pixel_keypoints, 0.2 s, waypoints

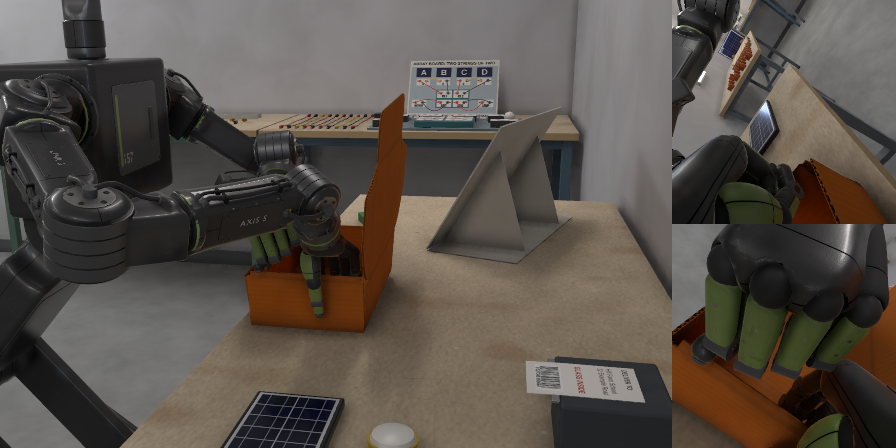R -22 123 1095, 2 97 25, 23 -25 94, 20, tips 14 30 123, 21 64 125, 4 65 124, -12 65 121, -28 63 109. L -88 80 1107, 28 96 2, 27 -10 96, 0, tips 34 -68 97, 20 -42 63, 6 -41 64, -10 -37 59, -22 -37 55. Base. Camera 434, -2 -97 -25

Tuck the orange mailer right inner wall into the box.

R483508500482624507487615494t502515495i499489497m500496498r500499499l500500500 L421472502445580503441585503t500505507i500500501m500500500r500500500l500500500 B500500500
